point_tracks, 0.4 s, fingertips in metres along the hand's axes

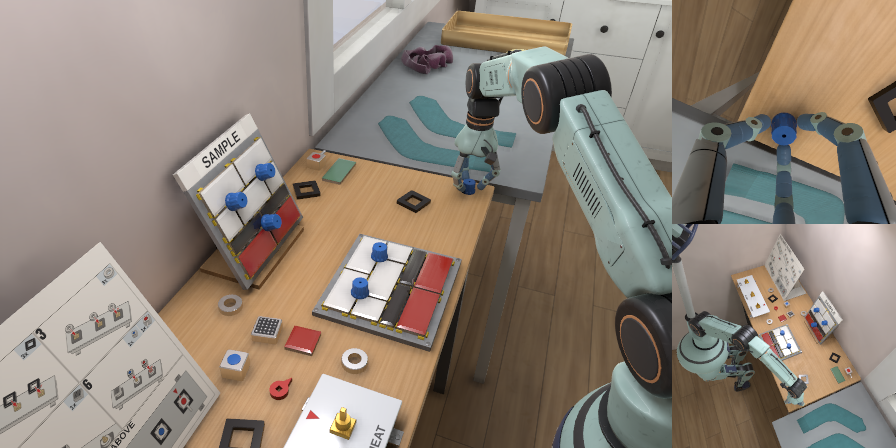R 318 -100 1289, 1 80 60, -92 -23 31, 36, tips 0 -26 147, 23 13 147, -23 13 147. Base. Camera 732, -1 -79 -61
0: (476.4, 135.8, 1.217)
1: (480.7, 183.4, 1.281)
2: (457.0, 178.6, 1.298)
3 thumb: (0.000, -0.026, 0.147)
4 index: (0.023, 0.013, 0.147)
5 middle: (-0.023, 0.013, 0.147)
base: (0.000, 0.000, 0.000)

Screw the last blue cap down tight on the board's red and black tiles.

0: (476.2, 136.9, 1.219)
1: (478.6, 184.0, 1.283)
2: (458.6, 179.9, 1.298)
3 thumb: (0.000, -0.021, 0.147)
4 index: (0.018, 0.011, 0.147)
5 middle: (-0.019, 0.011, 0.147)
